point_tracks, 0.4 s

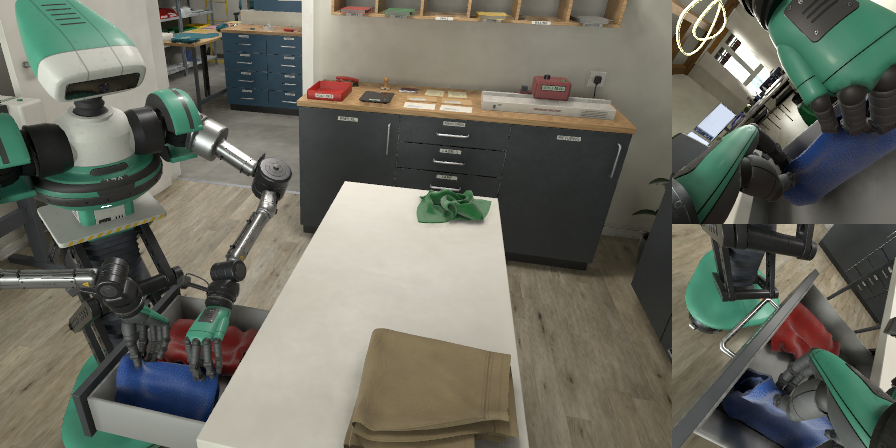R -417 291 1050, 0 100 6, 21 -6 98, 3, tips 15 37 125, 22 54 125, 3 57 127, -13 49 122, -28 50 109. L -284 310 1024, -2 100 9, 22 -8 97, 5, tips 18 -32 125, 22 -52 126, 9 -52 128, -13 -47 122, -28 -49 109. Base. Camera 1520, 2 -88 -47
0: (138.6, 303.4, 1.042)
1: (136.9, 360.6, 1.038)
2: (143.4, 357.1, 1.061)
3: (0.015, 0.037, 0.125)
4: (0.022, 0.054, 0.125)
5: (0.003, 0.057, 0.127)
6: (-0.013, 0.049, 0.122)
7: (-0.028, 0.050, 0.109)
10: (198.8, 315.2, 1.013)
11: (202.1, 369.2, 1.036)
12: (196.2, 373.8, 1.011)
13: (0.018, -0.032, 0.125)
14: (0.022, -0.052, 0.126)
15: (0.009, -0.052, 0.128)
16: (-0.013, -0.047, 0.122)
17: (-0.028, -0.049, 0.109)
base: (0.000, 0.000, 0.000)

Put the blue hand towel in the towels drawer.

0: (147.7, 303.5, 1.078)
1: (146.5, 358.7, 1.075)
2: (151.8, 355.8, 1.094)
3: (0.019, 0.071, 0.108)
4: (0.019, 0.038, 0.117)
5: (0.005, 0.043, 0.120)
6: (-0.012, 0.048, 0.122)
10: (206.5, 314.9, 1.048)
11: (208.7, 367.9, 1.067)
12: (204.3, 371.2, 1.048)
13: (0.020, -0.068, 0.109)
14: (0.019, -0.029, 0.116)
15: (0.005, -0.038, 0.120)
16: (-0.012, -0.047, 0.121)
